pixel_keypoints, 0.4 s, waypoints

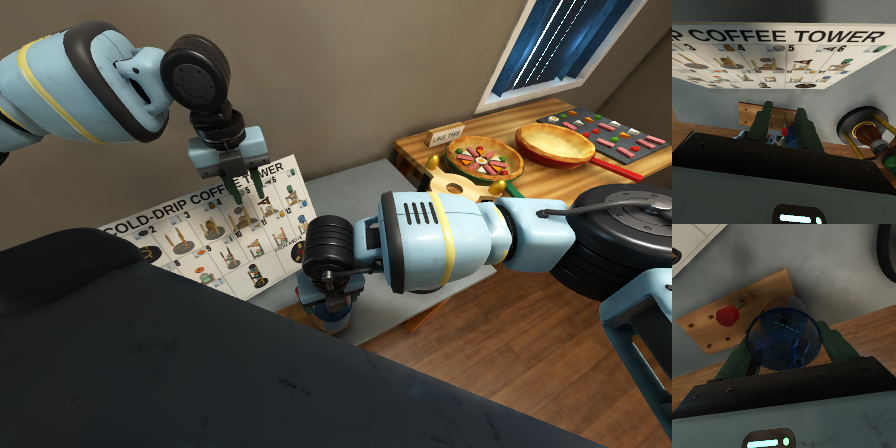R -10 163 472, 0 62 78, 96 -22 18, 87. L -173 -59 447, 0 62 78, 93 -29 23, 32. Base. Head 20 52. Camera 1356, 0 -62 -78

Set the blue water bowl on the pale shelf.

R509514386482579410531559411 L390372500 B500500500
